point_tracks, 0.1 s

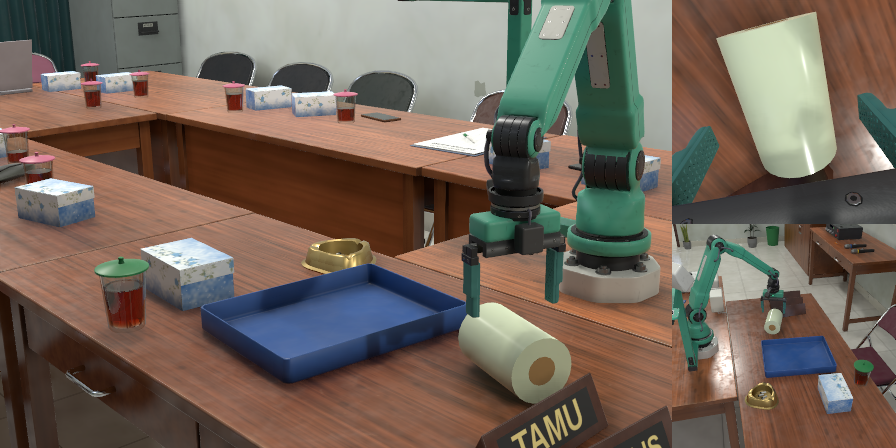R 236 101 1239, 3 96 28, 93 -13 33, 110. Camera 1325, -3 -96 -28
0: (514.2, 212.1, 1.205)
1: (468.8, 306.5, 1.218)
2: (553.7, 291.4, 1.261)

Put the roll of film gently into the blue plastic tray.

0: (515.4, 214.6, 1.204)
1: (470.1, 309.4, 1.214)
2: (554.8, 294.2, 1.259)
